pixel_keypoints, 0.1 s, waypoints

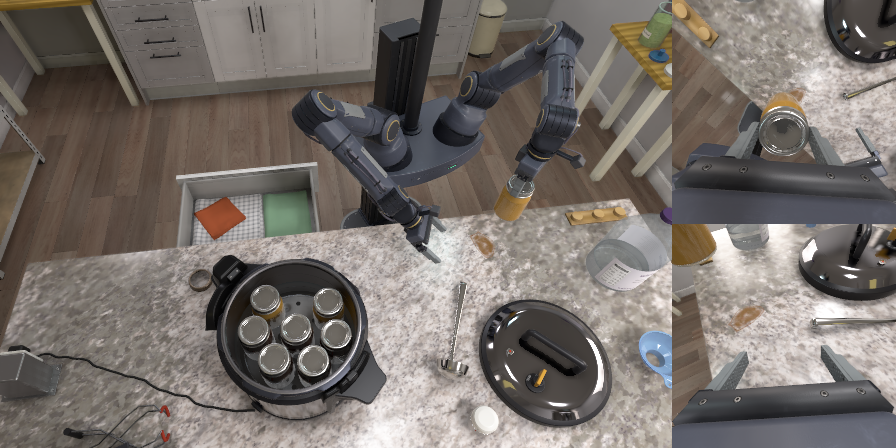R 307 59 1259, 68 55 48, -27 80 -54, 104. L 509 -109 1153, 1 57 82, -67 62 -42, 69. Base. Camera 1168, -1 -57 -82

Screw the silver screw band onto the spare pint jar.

R577493495603503497597554497 L736349498717416495715384500 B500500500
